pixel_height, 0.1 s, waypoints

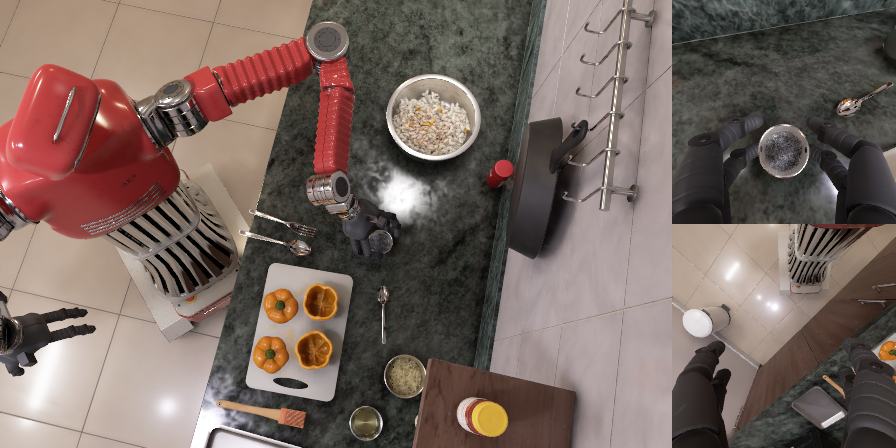R -544 1122 68, 0 100 0, 85 0 53, 126, tips 18 -74 147, 18 74 147, -18 74 147, -18 -74 147. L 114 1364 318, 56 76 -33, -50 0 -86, 48, tips 18 32 146, 18 -32 146, -18 -34 147, -18 34 147. Camera 1412, 0 97 26, 100 0 0

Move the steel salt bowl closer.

R050341291500500500500r500500500 L380242038500500500501t500500500i500500500m500511498r500488498
